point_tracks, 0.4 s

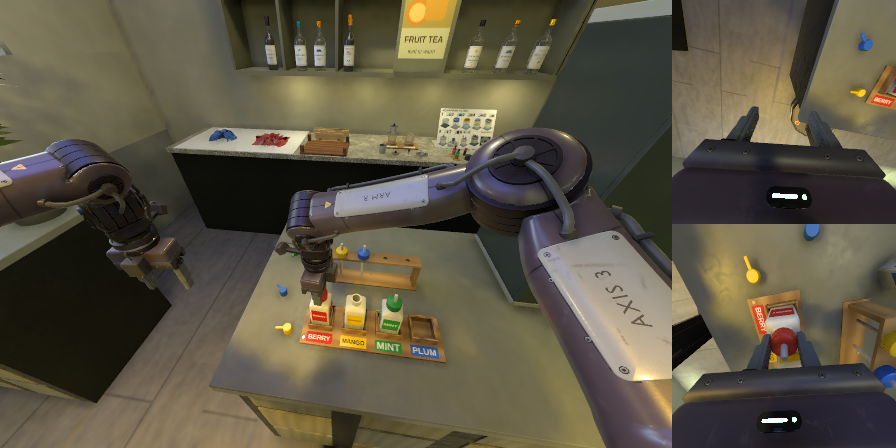R -42 183 588, 1 78 63, 21 -62 76, 36. L -378 134 511, 0 78 63, 100 0 0, 72. Base. Camera 647, 0 -78 -63
0: (316.3, 262.1, 0.513)
1: (316.1, 302.0, 0.567)
2: (321.8, 283.9, 0.610)
10: (140.7, 243.8, 0.436)
11: (189.5, 281.6, 0.511)
12: (149.3, 281.9, 0.511)
base: (0.000, 0.000, 0.000)

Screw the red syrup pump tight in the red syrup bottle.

0: (317.1, 262.0, 0.514)
1: (310.5, 296.3, 0.581)
2: (327.9, 289.0, 0.598)
10: (140.8, 243.8, 0.436)
11: (189.6, 281.6, 0.511)
12: (149.3, 281.8, 0.511)
